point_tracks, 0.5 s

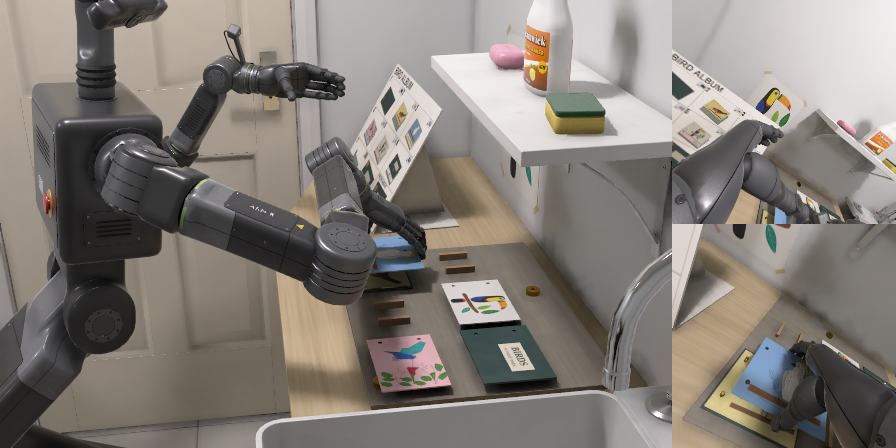R 84 53 1689, -5 87 49, 99 0 10, 96, tips 3 4 125, 21 121 115, 4 121 117, -13 121 113, -28 117 92. L -40 -271 1789, 57 47 -67, -82 33 -46, 96, tips 15 12 123, 21 -106 124, 4 -106 125, -13 -107 122, -28 -104 102. Base. Camera 1560, -3 -92 -40
0: (384.1, 194.7, 1.630)
1: (349.0, 251.0, 1.683)
2: (409.6, 250.7, 1.694)
3: (0.003, 0.004, 0.125)
4: (0.021, 0.121, 0.115)
5: (0.004, 0.121, 0.117)
6: (-0.013, 0.121, 0.113)
7: (-0.028, 0.117, 0.092)
10: (283.1, 67.1, 1.870)
11: (290.6, 95.7, 1.762)
12: (338.6, 80.5, 1.816)
13: (0.015, 0.012, 0.123)
14: (0.021, -0.106, 0.124)
15: (0.004, -0.106, 0.125)
16: (-0.013, -0.107, 0.122)
17: (-0.028, -0.104, 0.102)
base: (0.000, 0.000, 0.000)

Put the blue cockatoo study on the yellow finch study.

0: (373.2, 202.5, 1.631)
1: (340.0, 258.3, 1.683)
2: (395.7, 258.7, 1.694)
3: (0.003, 0.010, 0.126)
4: (0.021, 0.119, 0.116)
5: (0.004, 0.120, 0.116)
6: (-0.013, 0.120, 0.114)
10: (283.3, 67.3, 1.870)
11: (290.8, 95.8, 1.762)
12: (338.8, 80.6, 1.816)
